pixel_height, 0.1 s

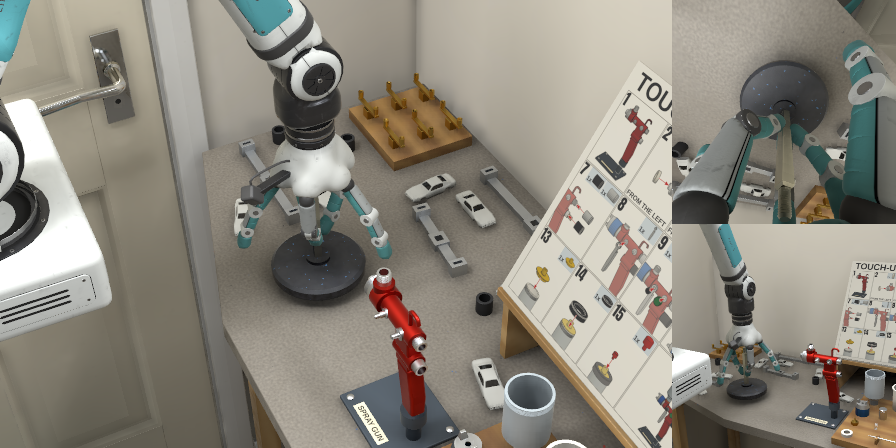R -66 949 1070, 0 100 0, 16 0 99, 6, tips 0 -11 146, 89 -29 145, 7 8 147, -6 9 147, -90 -29 145. Base. Camera 1030, -3 66 75, 100 4 0

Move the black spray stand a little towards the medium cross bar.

R316230078500500500496t500520486i500500500m487486487r514485486l500500500 B500500500
